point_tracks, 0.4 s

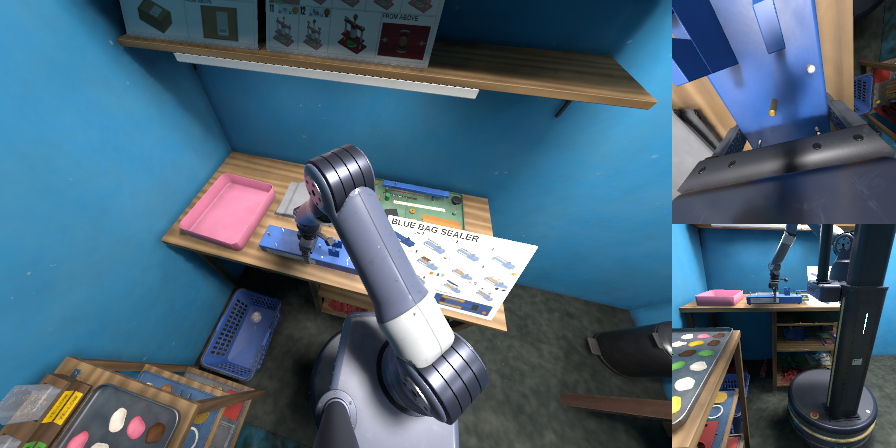R -91 98 878, 0 56 83, -27 80 -54, 100. Base. Head 14 56. Camera 1602, 0 -56 -83
0: (308.9, 231.8, 0.778)
1: (316.6, 235.3, 0.910)
2: (306.7, 261.6, 0.845)
base: (0.000, 0.000, 0.000)
head: (0.245, 0.977)

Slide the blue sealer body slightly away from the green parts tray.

0: (301.3, 226.9, 0.779)
1: (307.2, 231.5, 0.909)
2: (302.5, 256.2, 0.848)
